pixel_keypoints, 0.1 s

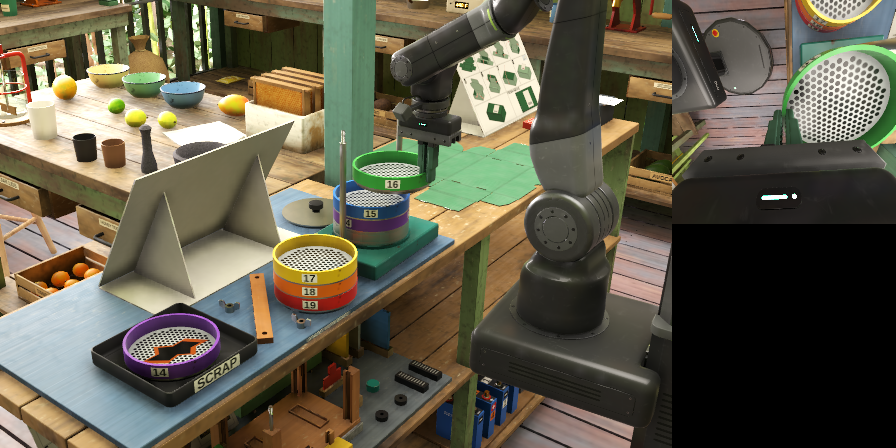R 175 -94 1560, 0 91 42, -81 -24 54, 4. Camera 796, 0 -91 -42

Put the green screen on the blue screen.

R579323521581413522573410520
